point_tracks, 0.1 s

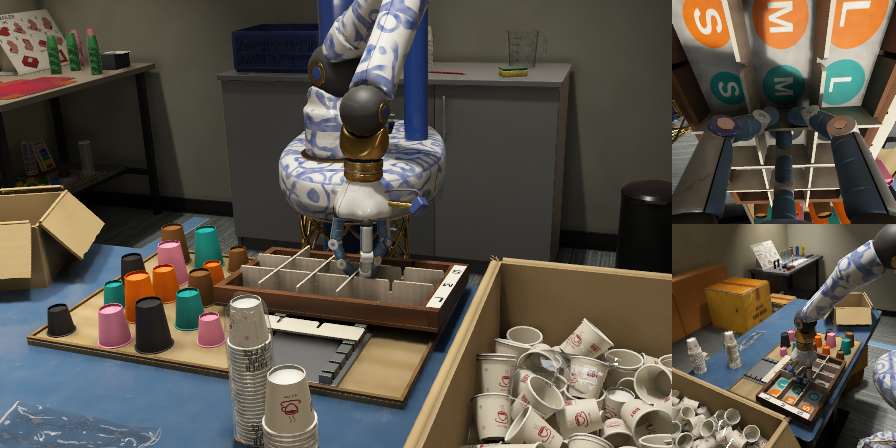R 40 73 1207, -1 96 28, -80 16 -58, 13, tips 0 -15 147, 12 7 146, -13 7 147. Base. Camera 546, -4 -94 -34
0: (362.0, 195.6, 1.173)
1: (368.6, 267.8, 1.216)
2: (352.4, 271.8, 1.197)
3: (0.000, -0.015, 0.147)
4: (0.012, 0.007, 0.146)
5: (-0.013, 0.007, 0.147)
base: (0.000, 0.000, 0.000)

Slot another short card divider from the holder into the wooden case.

0: (361.6, 190.3, 1.170)
1: (370.8, 262.2, 1.216)
2: (349.5, 267.4, 1.191)
3: (0.000, -0.019, 0.147)
4: (0.019, 0.011, 0.147)
5: (-0.017, 0.009, 0.147)
